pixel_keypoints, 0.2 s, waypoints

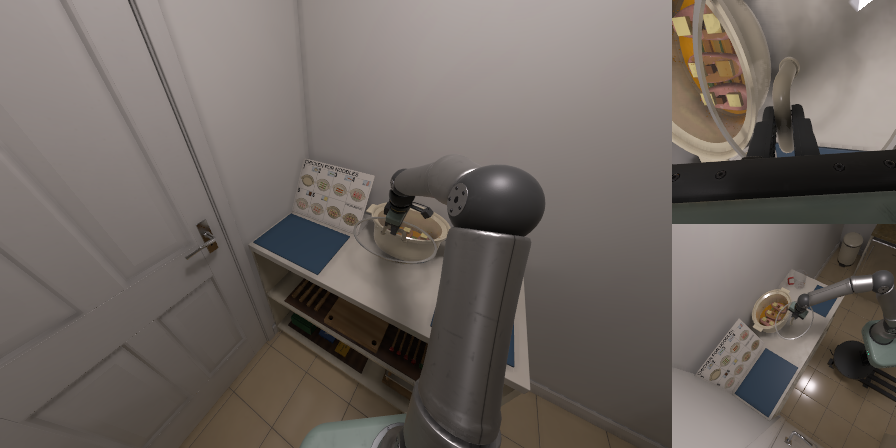R 213 20 810, 9 62 78, -51 70 -49, 15. Base. Head -5 38. Camera 739, 0 -79 -62

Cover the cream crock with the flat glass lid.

R573452593569482580567488588 B500500500 E500499
